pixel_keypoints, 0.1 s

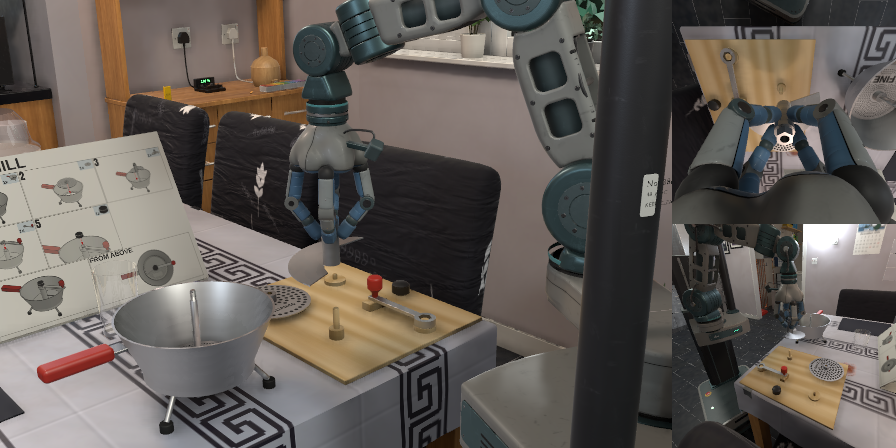R -8 6 1139, 2 95 32, -100 0 7, 18, tips 0 -18 156, 19 0 157, 0 19 157, -19 0 157. Camera 550, -3 -95 -31

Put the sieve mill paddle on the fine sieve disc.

R470345469482468470465469469t500520489i468500479m500467478r532500479
